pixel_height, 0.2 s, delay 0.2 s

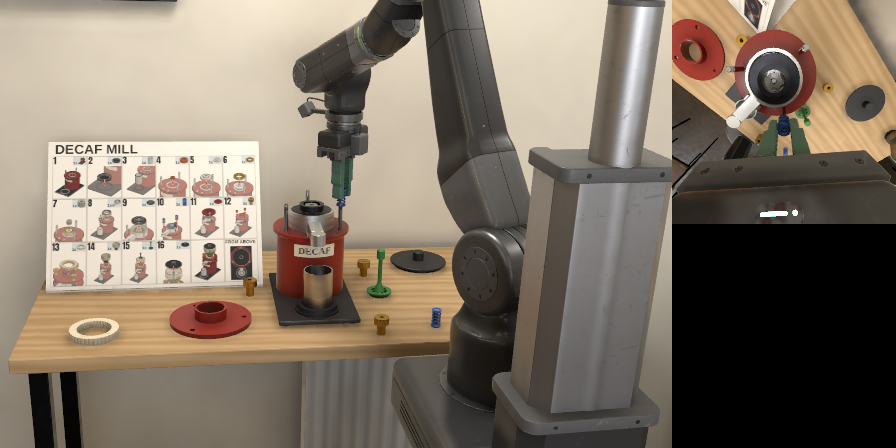R 25 434 1505, 0 100 0, 51 0 86, 17. Base. Camera 652, 1 32 95, 100 -3 0

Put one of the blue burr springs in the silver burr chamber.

R341195208500500500493 B500500500
